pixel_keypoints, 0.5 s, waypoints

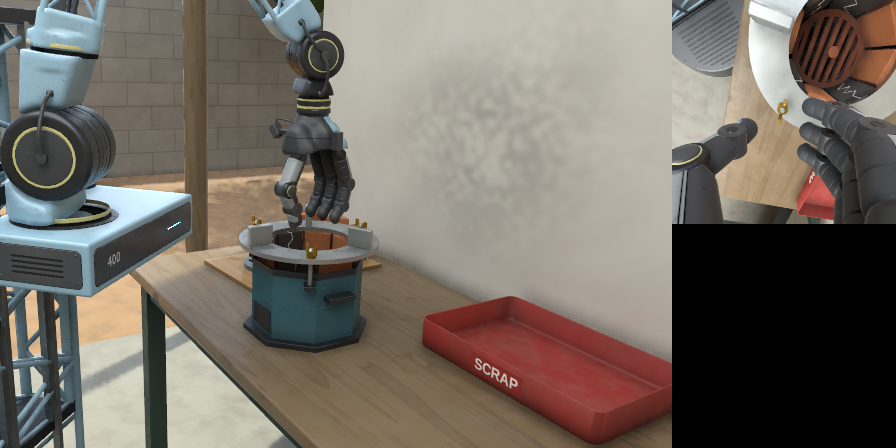R -44 -24 1217, -3 96 29, 67 -20 72, 47, tips 0 -42 176, 30 28 178, 0 28 178, -30 28 178. Base. Camera 576, 5 -96 -26

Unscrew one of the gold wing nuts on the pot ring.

R476382500466482507484476493t500515498i500494499m500494499r500494499 B500500500
